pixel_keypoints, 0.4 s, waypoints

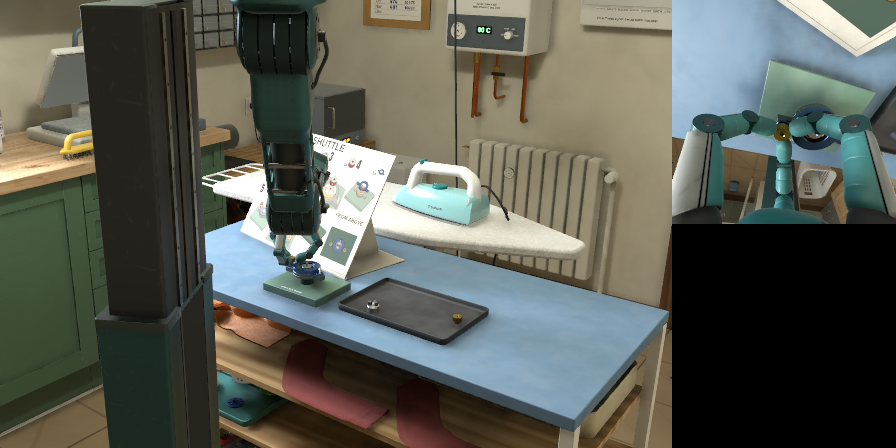R -97 84 1704, 0 95 33, 62 25 -75, 18, tips 0 -18 135, 14 8 136, -15 8 136. Base. Camera 691, 1 -95 -32

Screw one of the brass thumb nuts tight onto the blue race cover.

R454478500446556492463555509t500501500i500501500m500500500 B500500500
